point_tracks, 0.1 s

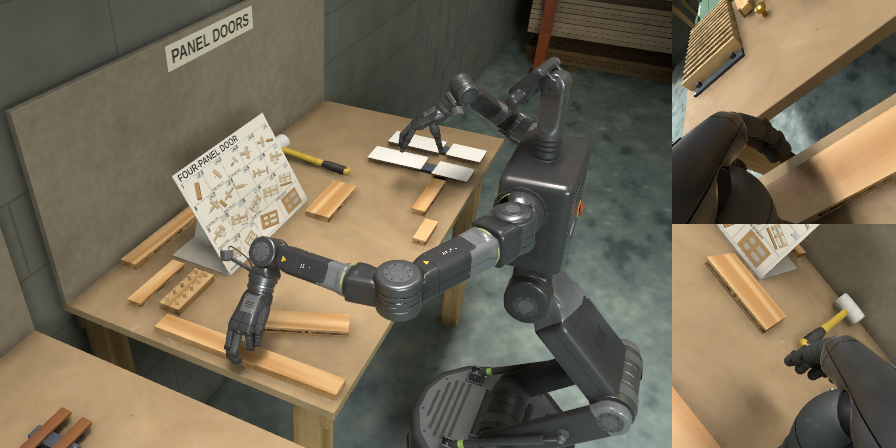R 263 -229 2012, -1 82 57, -99 -7 8, 96, tips 15 -12 123, 21 106 124, 4 106 125, -13 107 122, -28 104 102. L -203 273 1469, -1 82 57, 41 -51 76, 66, tips 15 -6 125, 24 -87 125, 7 -87 125, -10 -41 66, -22 -40 58. Base. Camera 1100, 1 -82 -57
0: (424.3, 112.2, 1.944)
1: (439.9, 149.4, 2.007)
2: (401.9, 147.1, 2.016)
3: (0.015, -0.012, 0.123)
4: (0.021, 0.106, 0.124)
5: (0.004, 0.106, 0.125)
6: (-0.013, 0.107, 0.122)
7: (-0.028, 0.104, 0.102)
10: (240.5, 304.9, 1.401)
11: (253.7, 333.0, 1.502)
12: (234.1, 358.1, 1.437)
13: (0.015, -0.006, 0.125)
14: (0.024, -0.087, 0.125)
15: (0.007, -0.087, 0.125)
16: (-0.010, -0.041, 0.066)
17: (-0.022, -0.040, 0.058)
base: (0.000, 0.000, 0.000)

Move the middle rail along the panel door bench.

0: (424.4, 112.1, 1.944)
1: (440.0, 149.4, 2.007)
2: (401.9, 147.1, 2.016)
10: (240.7, 294.8, 1.387)
11: (255.8, 322.8, 1.491)
12: (232.4, 350.0, 1.420)
13: (0.015, -0.001, 0.125)
14: (0.024, -0.093, 0.125)
15: (0.007, -0.092, 0.125)
17: (-0.022, -0.040, 0.059)
